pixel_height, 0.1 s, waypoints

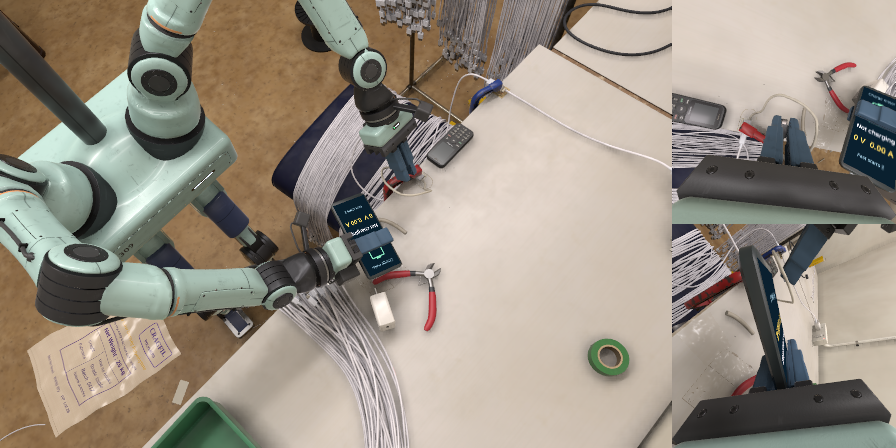R -20 895 354, 82 34 47, 38 -92 0, 13. L 29 883 486, 30 85 -44, -64 -17 -75, 10. Camera 986, -11 91 40, 99 12 0

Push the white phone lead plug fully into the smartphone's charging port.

R414220075500500500487 L395155114493533516491
